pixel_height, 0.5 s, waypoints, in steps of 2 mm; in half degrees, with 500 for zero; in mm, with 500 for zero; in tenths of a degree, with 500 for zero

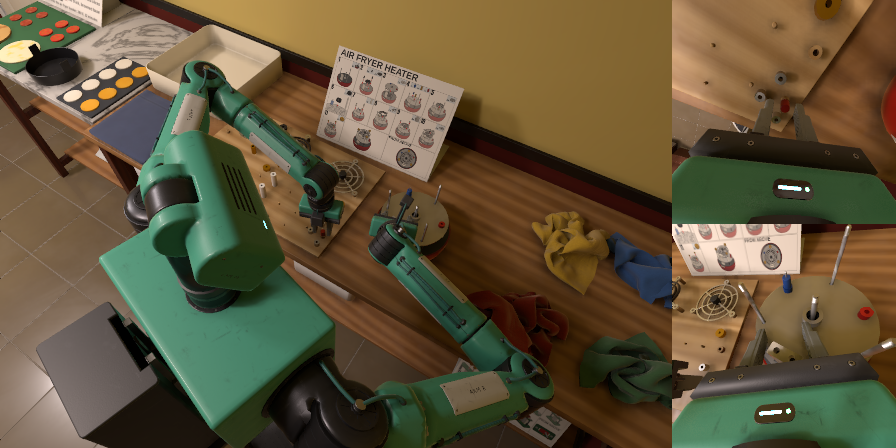R 172 915 677, 23 58 79, 96 0 -28, 52. L -29 992 692, 1 100 0, 97 -1 -25, 30. Base. Camera 1887, 1 81 58, 100 -1 0

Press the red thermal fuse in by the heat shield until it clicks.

R396219483498500500500 L322230442500500500500 B500500500
